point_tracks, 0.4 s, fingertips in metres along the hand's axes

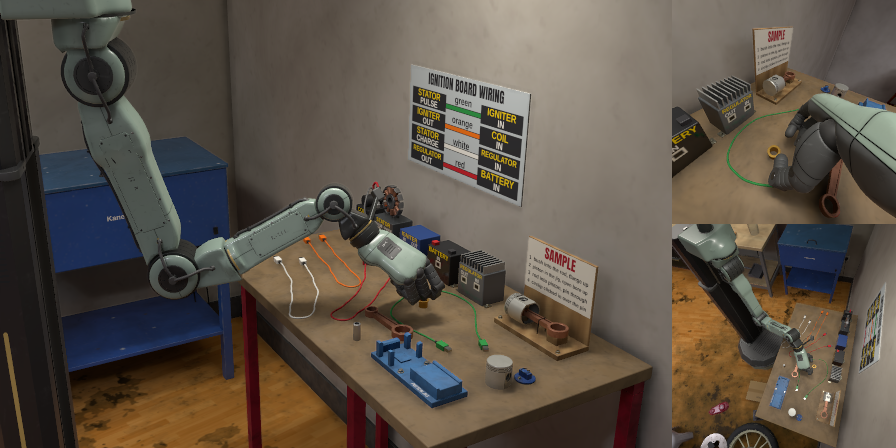R 170 142 1633, 33 72 61, 70 25 -67, 20, tips 22 29 129, 23 84 130, 8 52 89, -13 49 80. Base. Camera 734, 0 -94 -35
0: (402.0, 251.3, 1.560)
1: (410.7, 289.7, 1.647)
2: (425.7, 295.7, 1.620)
3 thumb: (0.022, 0.029, 0.129)
4 index: (0.023, 0.084, 0.130)
5 middle: (0.008, 0.052, 0.089)
6 ring: (-0.013, 0.049, 0.080)
base: (0.000, 0.000, 0.000)

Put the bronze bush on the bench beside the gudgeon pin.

0: (404.7, 259.9, 1.579)
1: (414.6, 298.2, 1.663)
2: (429.6, 303.7, 1.635)
4 index: (0.022, 0.084, 0.130)
